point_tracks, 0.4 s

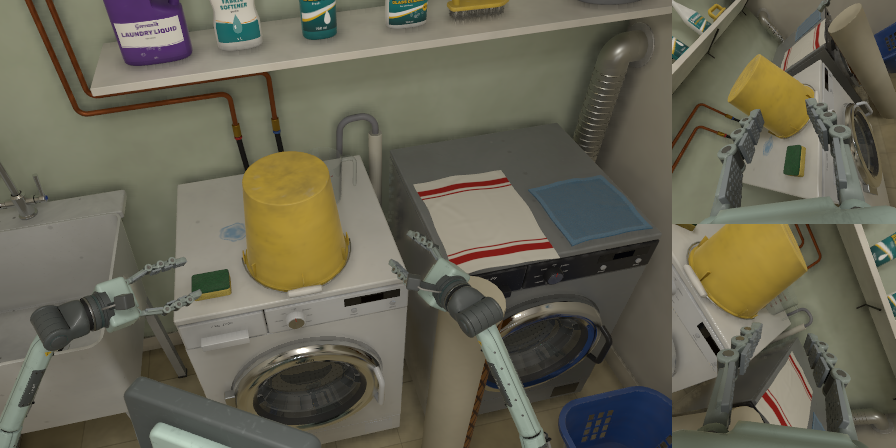R 147 59 1108, -41 -41 82, 52 -84 -17, 60. L -300 111 1047, 73 -26 64, 46 87 -16, 60. Camera 1887, -5 -73 -68
0: (437.7, 279.7, 1.010)
1: (395.1, 266.8, 1.115)
2: (415.7, 235.0, 1.101)
10: (123.3, 300.5, 0.971)
11: (191.3, 297.3, 1.041)
12: (174.7, 261.1, 1.054)

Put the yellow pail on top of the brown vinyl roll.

0: (421.8, 260.1, 1.071)
1: (384.8, 255.8, 1.180)
2: (397.0, 222.4, 1.164)
10: (138.3, 277.1, 1.048)
11: (196.8, 278.1, 1.132)
12: (184.6, 242.6, 1.133)
